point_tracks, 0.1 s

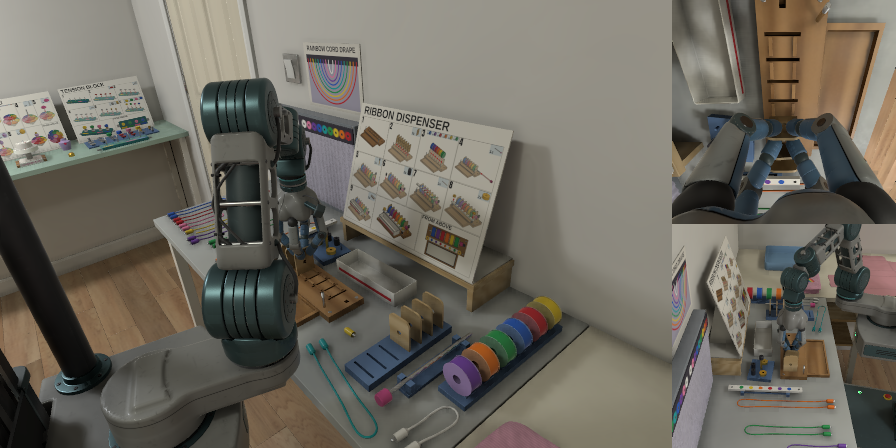R -80 58 1036, 8 88 47, -99 0 17, 15, tips 0 -17 157, 17 0 158, 0 17 158, -17 0 157. Base. Camera 605, -9 -88 -46
0: (295.1, 202.1, 0.979)
1: (308.6, 247.8, 1.033)
2: (294.0, 247.6, 1.039)
3: (0.000, -0.017, 0.157)
4: (0.017, 0.000, 0.158)
5: (0.000, 0.017, 0.158)
6: (-0.017, 0.000, 0.157)
base: (0.000, 0.000, 0.000)

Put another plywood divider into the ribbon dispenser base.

0: (294.4, 197.4, 0.974)
1: (308.9, 243.6, 1.027)
2: (292.5, 243.5, 1.034)
3: (0.000, -0.019, 0.157)
4: (0.019, 0.000, 0.157)
5: (0.000, 0.020, 0.157)
6: (-0.019, 0.000, 0.157)
